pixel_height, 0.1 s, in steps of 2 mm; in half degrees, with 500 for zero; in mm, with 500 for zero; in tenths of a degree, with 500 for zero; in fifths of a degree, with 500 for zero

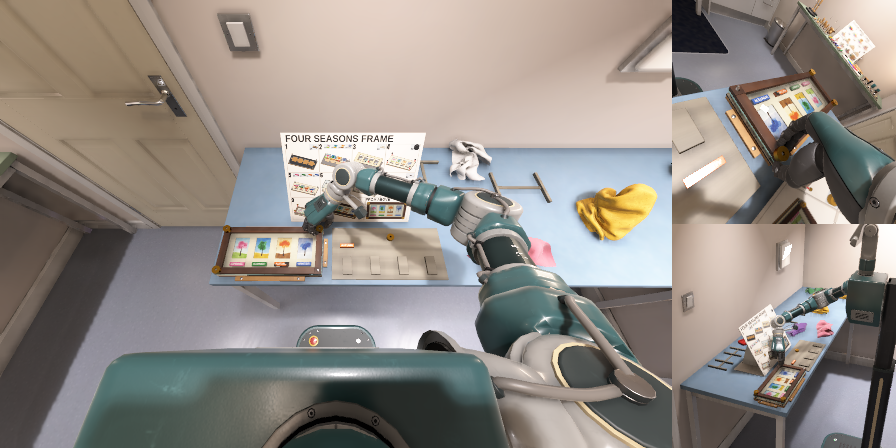R -51 661 335, 1 100 1, -90 1 -44, 24, tips 14 29 124, 23 66 124, 6 69 125, -10 43 56, -22 42 51. Base. Head 0 62. Camera 1493, 0 88 47, 100 0 0

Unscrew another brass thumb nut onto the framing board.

R320228417500546502501t501498500i500500500m500499500r500499502l501499501 B500500500
